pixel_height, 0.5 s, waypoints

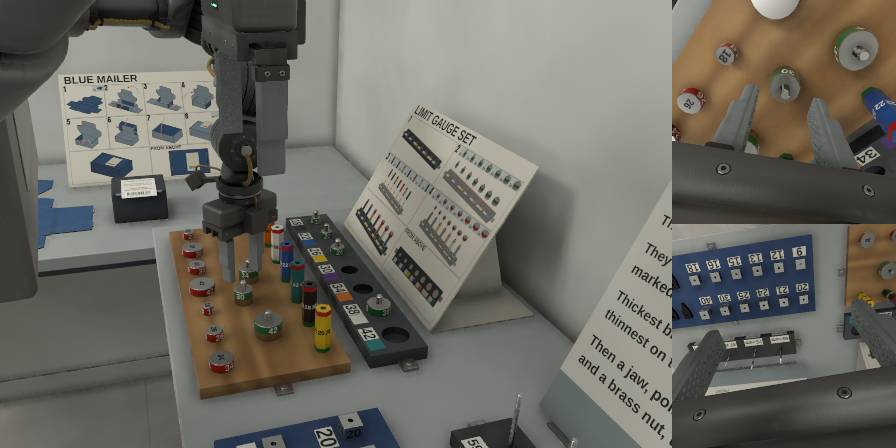R -69 154 512, 0 100 0, -40 0 92, 110. L -133 477 872, 0 100 0, 67 0 75, 44. Base. Camera 540, 1 41 91, 100 -3 0

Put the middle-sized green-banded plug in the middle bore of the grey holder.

R248136386 L243287027500500500500 B500500500
